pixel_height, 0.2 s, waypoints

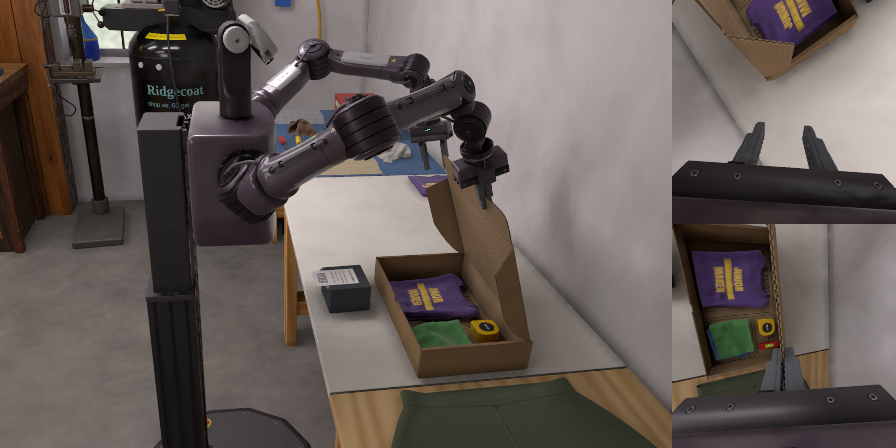R 356 529 1237, 31 93 20, 92 -34 16, 2. L 312 589 1638, 24 96 -17, -85 29 44, 46. Base. Camera 902, 2 43 90, 100 -4 0

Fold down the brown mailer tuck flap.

R485201372501500495499 L435164313 B500500500
